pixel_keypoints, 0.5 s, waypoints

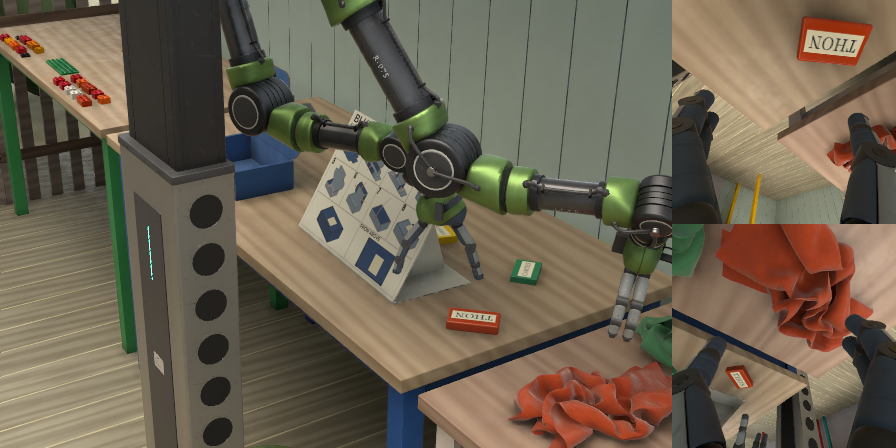R 474 142 1664, -14 88 46, -30 40 -87, 117, tips 0 -68 146, 12 66 147, -12 67 146. L 188 82 1866, -3 96 27, 98 8 -20, 126, tips 0 75 146, 12 -74 146, -12 -74 146. Base. Camera 995, 0 -91 -42

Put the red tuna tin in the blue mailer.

R805534500787600499783658501t500500500i500500500m500500500 L641501528674597529598584528t500499500i500500500m500500500 B500500500
